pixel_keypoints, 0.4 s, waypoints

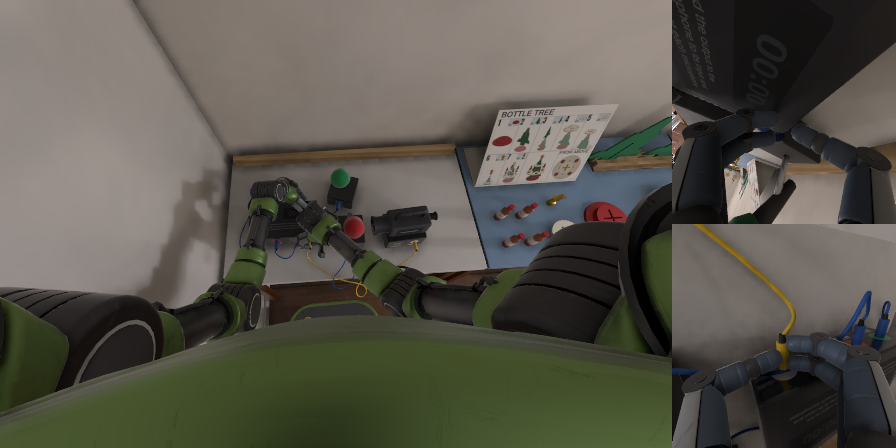R -98 75 991, -43 39 81, -89 -5 -45, 3, tips 0 -10 125, 12 11 131, -12 9 131. L -105 -79 1010, 53 29 79, -37 -76 53, 13, tips 0 16 129, 12 -13 131, -12 -15 131. Base. Camera 984, 0 -37 -93

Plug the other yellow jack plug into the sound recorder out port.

R484506504473524501470524506t500505498i500492496m500493495 L450452511469464513474479504t500515508i500497502m500500500 B500500500
